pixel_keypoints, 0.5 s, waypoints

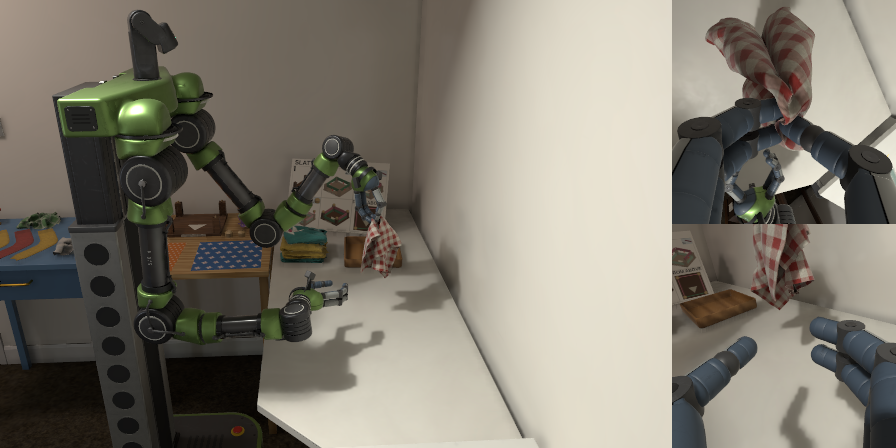R -1 178 1559, 67 -20 72, 74 25 -62, 40, tips 0 -29 145, 12 27 147, -12 28 146. L 113 -17 1630, 26 95 15, 69 -8 -72, 0, tips 0 5 142, 12 -6 144, -12 -7 144. Base. Camera 914, 0 -92 -38

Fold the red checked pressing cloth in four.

R478602515499578513513586518t500503499i500499500m500497500 L527431500t500480488i500515492m500516492 B500500500
